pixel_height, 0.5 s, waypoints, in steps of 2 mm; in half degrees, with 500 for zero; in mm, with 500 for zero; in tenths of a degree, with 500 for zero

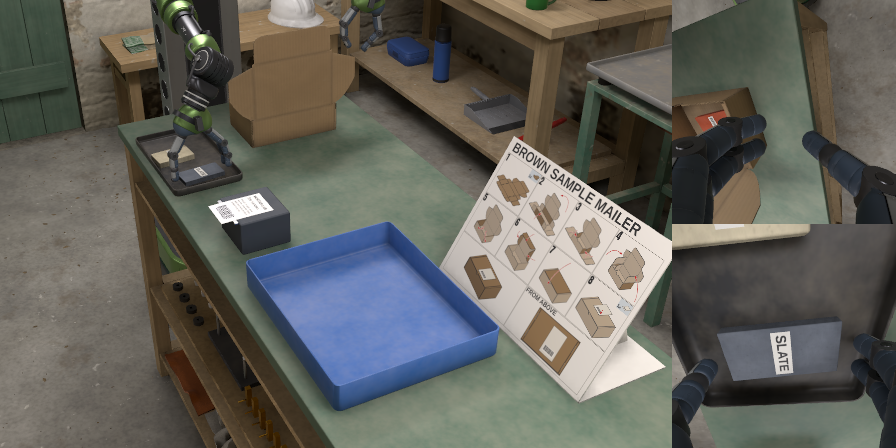R -316 998 1799, 10 99 -12, 84 -3 54, 114, tips 0 -66 146, 12 65 147, -12 65 147. L 54 864 2238, -27 94 -22, 94 30 14, 30, tips 0 24 146, 12 -23 146, -12 -23 147. Base. Camera 1878, 0 54 84, 100 0 0

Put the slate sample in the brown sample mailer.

R200169436500500500499t500500500i500499500m500500500 L355042507500500500499t500500500i500500500m500499500 B500500500
